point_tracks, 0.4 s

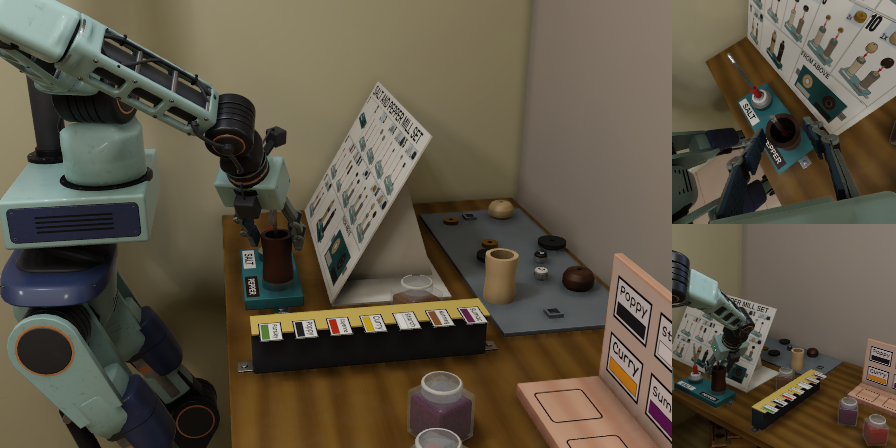R -100 20 1295, 15 54 82, 97 7 -23, 64. Base. Camera 599, -1 -93 -36
0: (257.2, 193.4, 1.196)
1: (250.1, 233.3, 1.304)
2: (298.9, 237.1, 1.285)
base: (0.000, 0.000, 0.000)

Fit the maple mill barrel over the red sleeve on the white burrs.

0: (257.4, 144.7, 1.169)
1: (249.8, 189.8, 1.278)
2: (301.2, 193.3, 1.257)
